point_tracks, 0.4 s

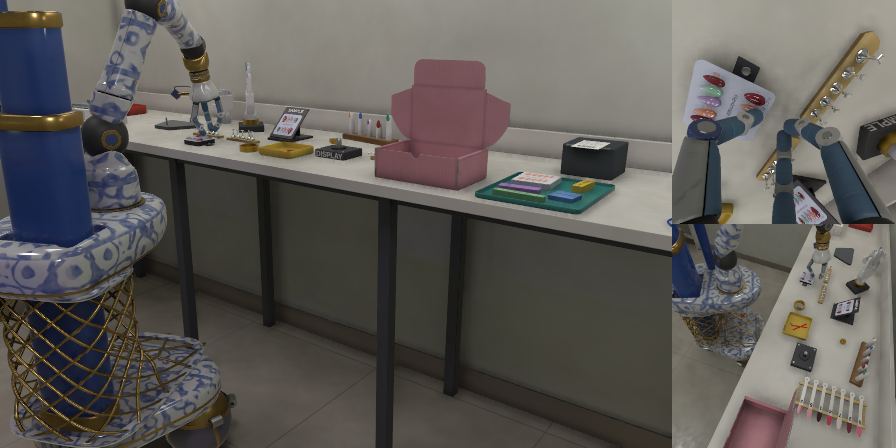R -387 -300 1990, 13 88 45, 60 -43 68, 19, tips 0 -35 146, 7 4 147, -7 4 147. Base. Camera 1153, -1 -95 -30
0: (202.0, 88.8, 1.936)
1: (206.1, 128.6, 1.977)
2: (215.2, 124.5, 2.003)
3: (0.000, -0.035, 0.146)
4: (0.007, 0.004, 0.147)
5: (-0.007, 0.004, 0.147)
base: (0.000, 0.000, 0.000)

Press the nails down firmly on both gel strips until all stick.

0: (202.1, 89.4, 1.937)
1: (206.4, 129.1, 1.978)
2: (215.2, 125.1, 2.003)
3: (0.000, -0.035, 0.147)
